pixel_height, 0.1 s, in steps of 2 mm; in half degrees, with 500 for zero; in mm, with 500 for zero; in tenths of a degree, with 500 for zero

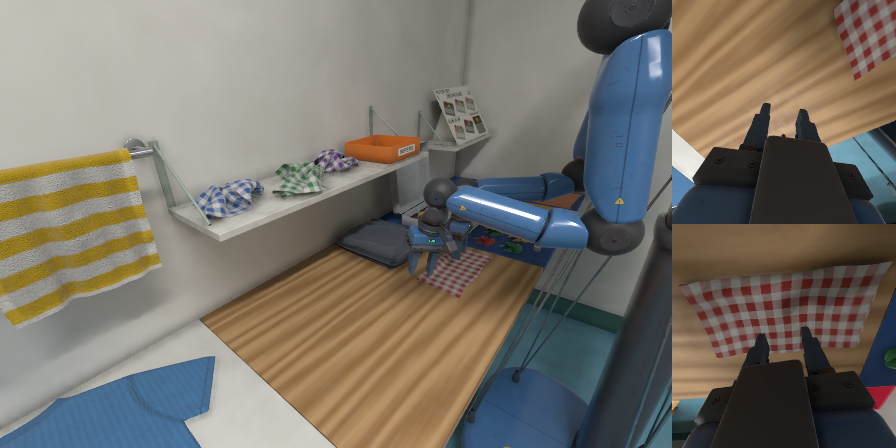R 388 559 952, 0 100 0, 60 -1 80, 47. L 197 470 724, -13 99 11, 99 12 6, 38. Base. Camera 1408, -3 41 91, 100 6 0

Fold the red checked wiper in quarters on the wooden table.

R456255416500509500500 L420268469 B500500500
